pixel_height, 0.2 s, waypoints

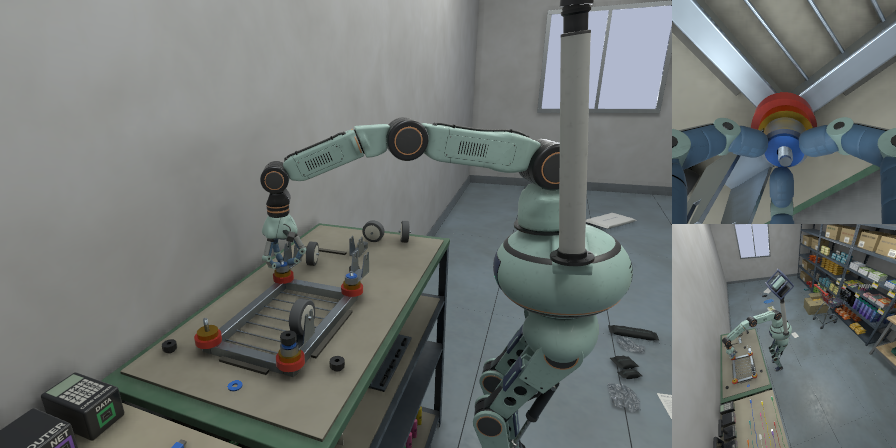R -173 530 1146, -2 100 0, -100 -2 7, 26, tips 0 -21 132, 19 10 132, -19 9 133. Base. Camera 607, -2 34 94, 100 4 0

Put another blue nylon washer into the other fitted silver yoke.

R281264077500500500513t500494500i506505500m495505500 B500500500
